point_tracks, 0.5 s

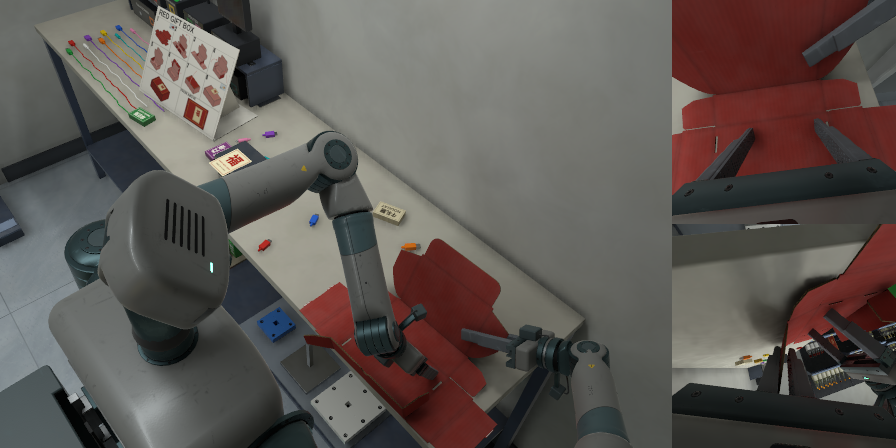R 299 244 1261, -73 -9 68, -69 15 -71, 14. L 172 297 1275, 37 35 86, 66 55 -51, 110. Base. Camera 1988, 1 -69 -73
0: (520.0, 345.3, 1.180)
1: (472.8, 330.3, 1.273)
2: (465.0, 334.6, 1.249)
10: (396.7, 345.9, 1.172)
11: (433.1, 374.5, 1.242)
12: (390.8, 336.2, 1.308)
base: (0.000, 0.000, 0.000)

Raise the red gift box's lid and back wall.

0: (520.1, 344.1, 1.179)
1: (471.2, 330.8, 1.267)
2: (466.6, 333.3, 1.253)
10: (396.5, 346.4, 1.172)
11: (433.0, 374.7, 1.242)
12: (390.6, 336.4, 1.308)
